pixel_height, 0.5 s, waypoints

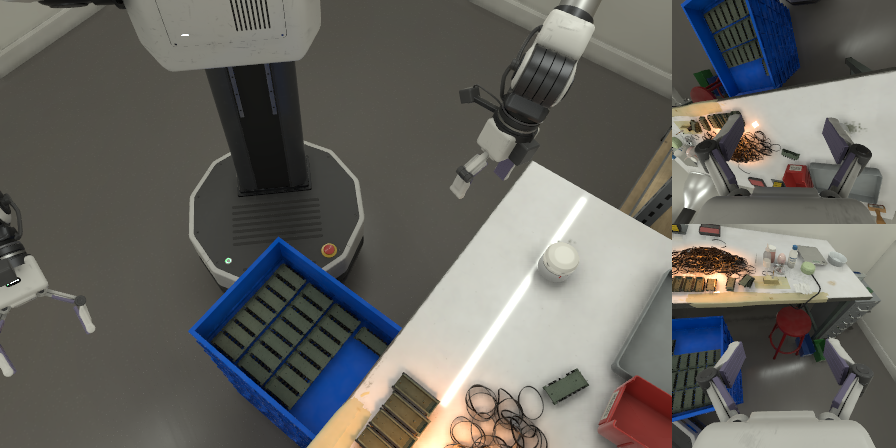R -403 744 206, 45 49 -75, -77 -22 -60, 96. L 229 778 499, -23 95 -19, 80 30 51, 96. Camera 988, -1 88 48, 100 1 0

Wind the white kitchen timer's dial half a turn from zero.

R052352244 L501239160476428547500
